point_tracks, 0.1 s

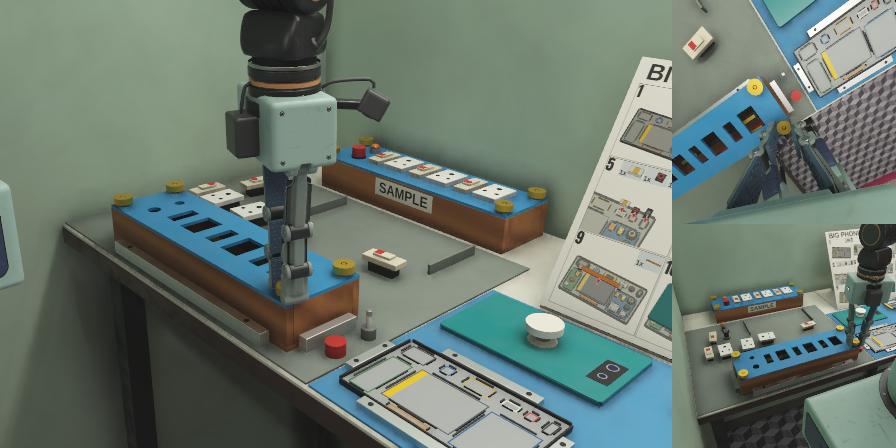R -47 50 711, -1 92 39, 42 36 -83, 22. Base. Camera 1200, 2 -92 -38
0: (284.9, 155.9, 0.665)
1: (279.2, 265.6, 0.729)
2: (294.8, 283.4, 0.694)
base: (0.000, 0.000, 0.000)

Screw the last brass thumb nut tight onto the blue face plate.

0: (284.8, 155.7, 0.665)
1: (288.6, 266.6, 0.727)
2: (285.0, 282.3, 0.696)
